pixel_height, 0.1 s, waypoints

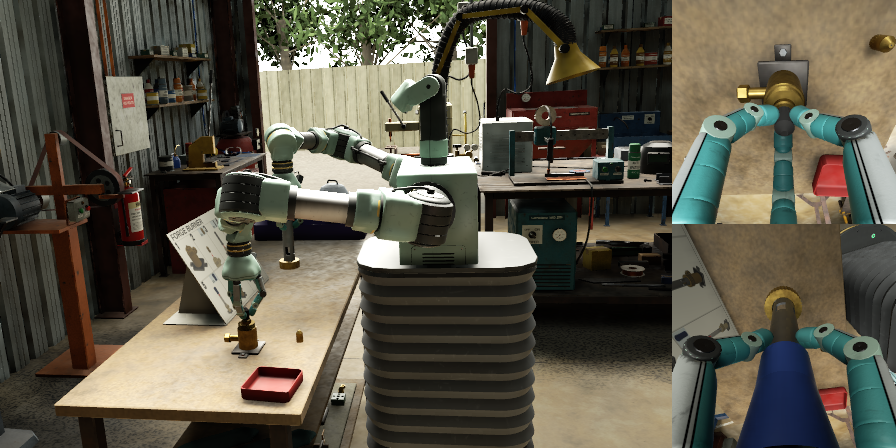R -159 389 1731, 0 100 0, 57 -1 -82, 24, tips 0 -19 144, 18 10 144, -17 10 144. L -256 551 1483, 1 100 0, 94 0 33, 12, tips 0 15 146, 13 -6 146, -11 -7 146. Base. Camera 653, -1 22 97, 100 5 0

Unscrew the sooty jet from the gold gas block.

R286223266500500500486t500530481i464479469m536480469 L244310102500409500488t500484491i480510488m518512488 B500500500
